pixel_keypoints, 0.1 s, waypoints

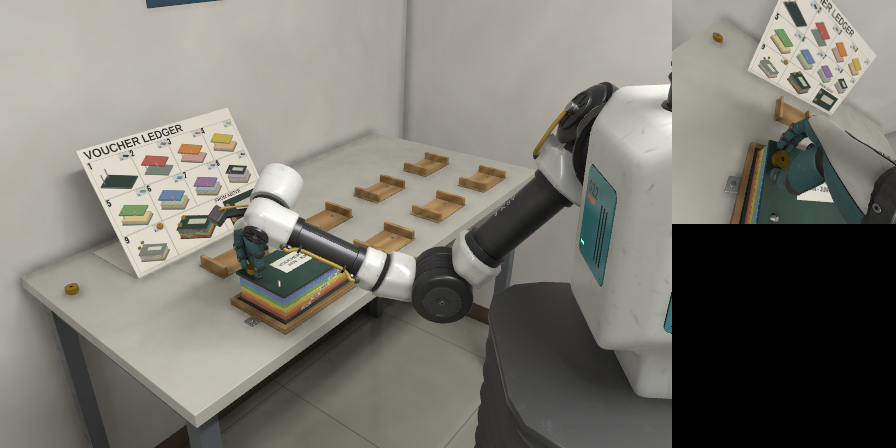R -161 83 1083, 2 89 46, -53 -38 76, 30, tips 15 24 124, 23 69 125, 6 69 125, -10 41 66, -21 40 59. Base. Camera 651, -2 -89 -45

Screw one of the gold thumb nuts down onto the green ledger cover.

R411479501421569502413555498t500504500i500497500m500497500r500500500l501499501 B501499500
